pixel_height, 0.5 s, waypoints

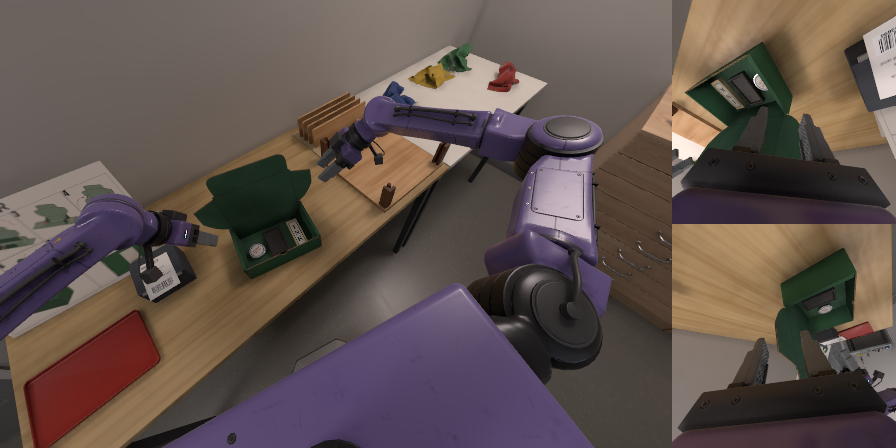R -36 502 502, -67 74 -8, 11 -1 -99, 46. L -330 527 289, 18 92 35, -98 13 17, 45. Base. Camera 695, 0 84 54, 100 0 0

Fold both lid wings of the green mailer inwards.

R320165197501483502500 L183230186524539496500 B500500500
